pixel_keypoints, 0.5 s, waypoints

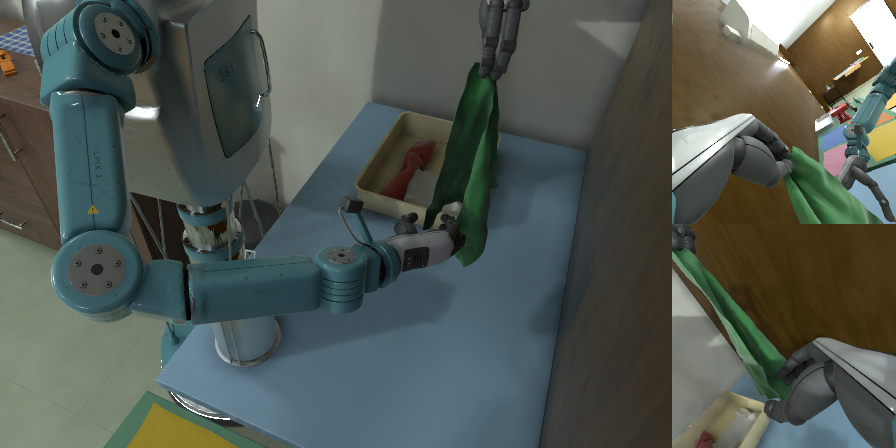R 147 -5 816, 20 -40 90, 98 15 -15, 34, tips 15 22 124, 21 71 126, 4 72 125. L 202 -207 691, -16 96 25, 7 -24 97, 0, tips 14 -48 120, 20 -55 123, 4 -55 124. Base. Camera 1582, 0 -72 -70

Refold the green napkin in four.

R589538511577485509607492510t500500500i500500500m499499500 L670133500t505484492i500513494m500505497 B500500500
